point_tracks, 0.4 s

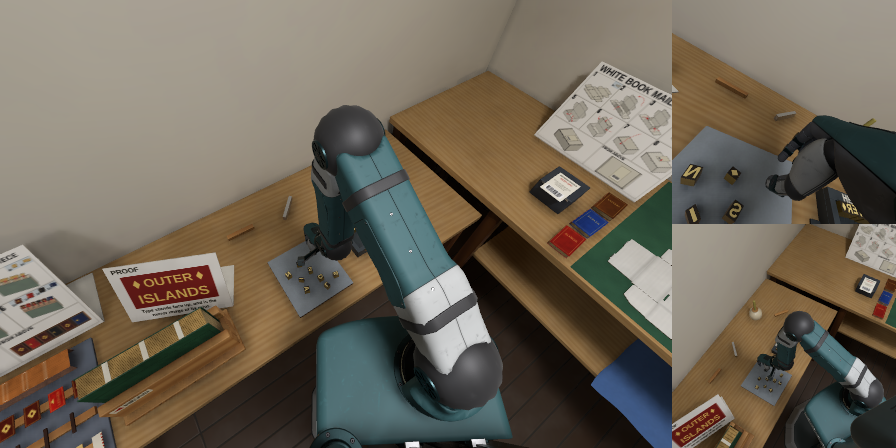R -83 74 947, -16 54 82, -32 -82 47, 13, tips 15 27 125, 15 67 126, 7 43 74. Base. Head -2 58. Camera 923, 0 -53 -85
0: (312.9, 226.1, 0.848)
1: (310.6, 250.5, 0.939)
2: (307.7, 241.7, 0.955)
3: (0.015, 0.027, 0.125)
4: (0.015, 0.067, 0.126)
5: (0.007, 0.043, 0.074)
base: (0.000, 0.000, 0.000)
head: (-0.034, 1.011)

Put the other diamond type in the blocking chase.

0: (306.3, 240.3, 0.858)
1: (300.6, 264.5, 0.943)
2: (298.4, 255.6, 0.960)
